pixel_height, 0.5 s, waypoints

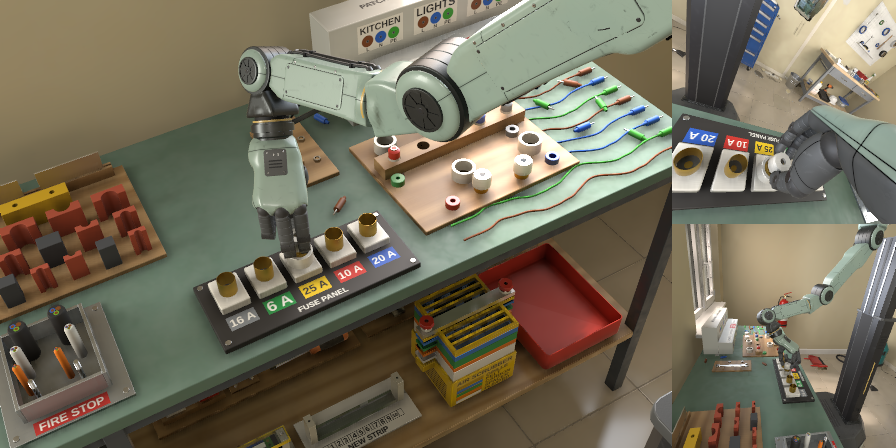R -118 887 849, 0 100 0, 4 0 -100, 29, tips 19 31 149, 31 79 150, 9 80 150, -13 49 79. Base. Camera 975, -4 71 70, 100 6 0

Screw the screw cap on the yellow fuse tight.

R296234087501566500481t502520495i499490498m499491497r500500497
